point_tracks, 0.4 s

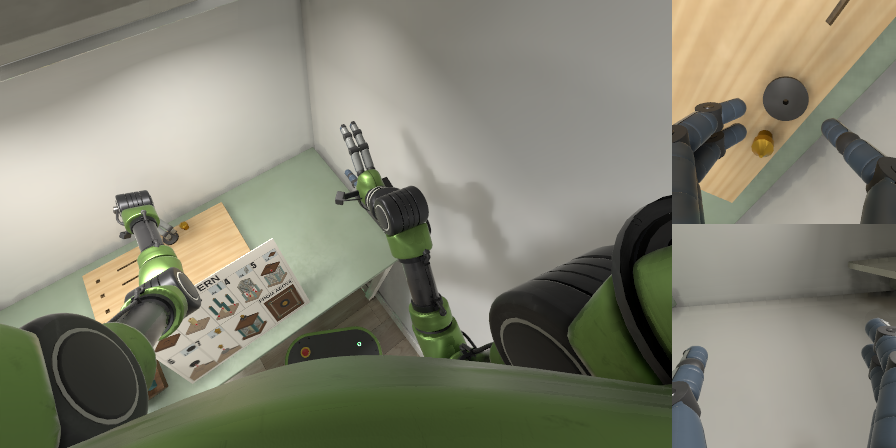R 32 -167 671, -38 -80 47, -3 -50 -87, 126, tips 0 -75 146, 12 74 147, -12 74 147. L -601 22 969, 0 44 90, -91 -38 19, 63, tips 0 41 146, 12 -39 147, -12 -39 147. Base. Head -8 64. Camera 977, 0 -44 -90
0: (370.8, 190.4, 0.615)
1: (348.0, 173.0, 0.735)
2: (348.8, 128.9, 0.608)
3: (0.000, -0.075, 0.146)
4: (0.012, 0.074, 0.147)
5: (-0.012, 0.074, 0.147)
10: (138.3, 212.9, 0.861)
11: (150.7, 224.7, 0.977)
12: (169.7, 234.0, 0.961)
13: (0.000, 0.041, 0.146)
14: (0.012, -0.039, 0.147)
15: (-0.012, -0.039, 0.147)
base: (0.000, 0.000, 0.000)
head: (-0.138, 1.118)

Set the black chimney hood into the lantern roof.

0: (370.8, 190.4, 0.615)
1: (348.1, 173.0, 0.735)
2: (348.9, 129.0, 0.608)
10: (139.6, 214.2, 0.868)
11: (151.8, 225.8, 0.984)
12: (170.7, 235.0, 0.969)
head: (-0.139, 1.115)
